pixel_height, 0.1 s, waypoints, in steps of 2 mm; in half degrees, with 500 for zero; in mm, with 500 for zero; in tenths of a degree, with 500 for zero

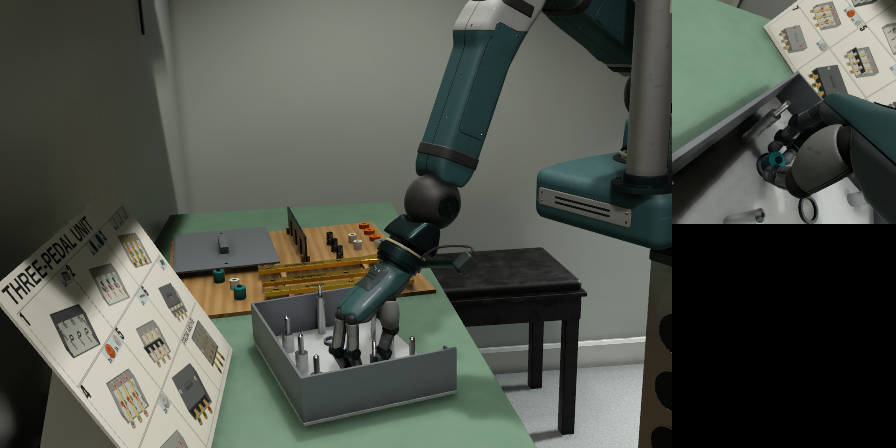R 22 449 910, -2 100 -2, -88 -3 -48, 12, tips 15 32 124, 25 60 126, 5 59 125. Base. Camera 1261, -1 27 96, 100 4 0

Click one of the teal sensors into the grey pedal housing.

R367364408500500500488t500499500i500501500m500501500 B500500500
